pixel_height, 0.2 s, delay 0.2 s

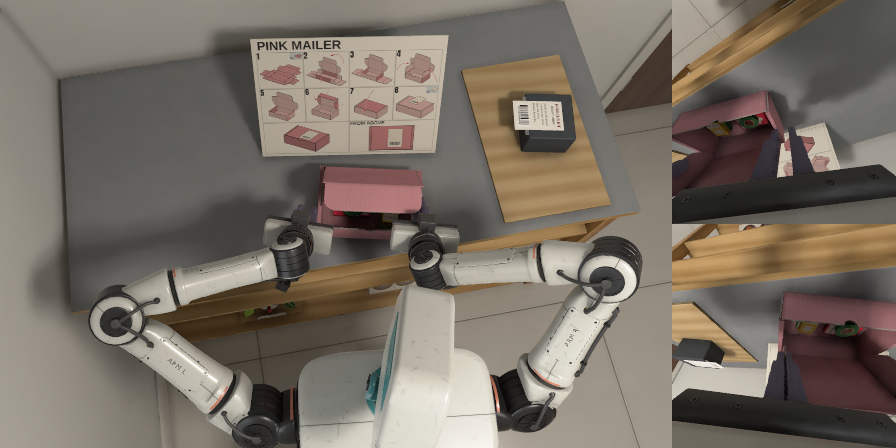R 182 1250 472, 4 66 75, -100 -3 8, 2. L -60 1246 451, 7 79 61, -99 -4 16, 18. Base. Camera 1373, 0 95 32, 100 0 0

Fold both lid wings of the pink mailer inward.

R417203122500500500498 L303200196476567526500 B500500500
